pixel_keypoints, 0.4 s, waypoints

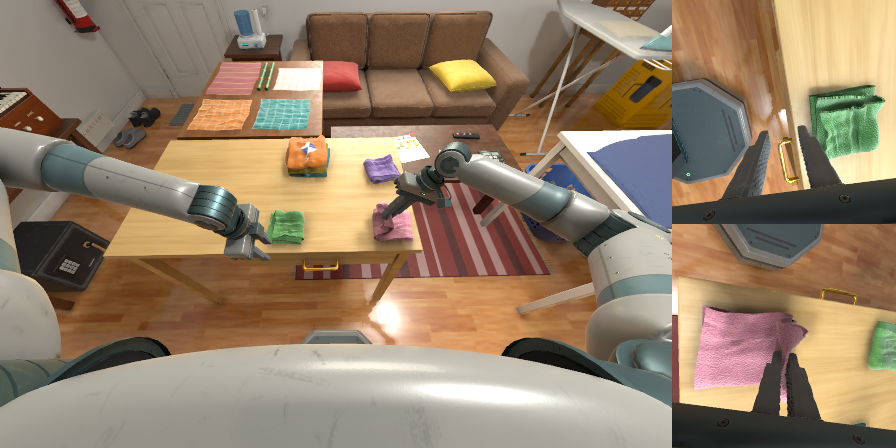R 169 -28 736, -44 49 75, -90 -23 -37, 8. L -208 76 663, 11 41 91, 0 -91 41, 39. Base. Head 0 57. Camera 1444, 0 -54 -84

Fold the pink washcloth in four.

R591461527560489508558486510 L411514500 E500499
